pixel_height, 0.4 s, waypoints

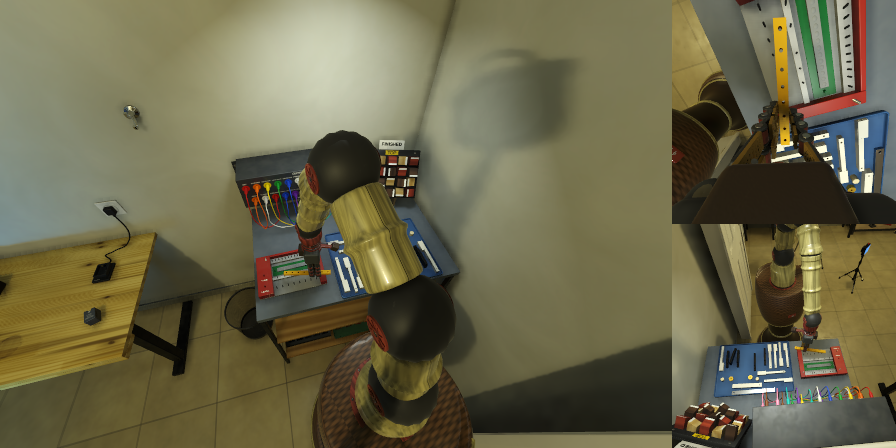R -79 869 494, 1 100 0, -2 0 100, 16. Base. Camera 963, 0 76 64, 100 0 0

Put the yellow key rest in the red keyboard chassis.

R303274068500474501494 B500499500
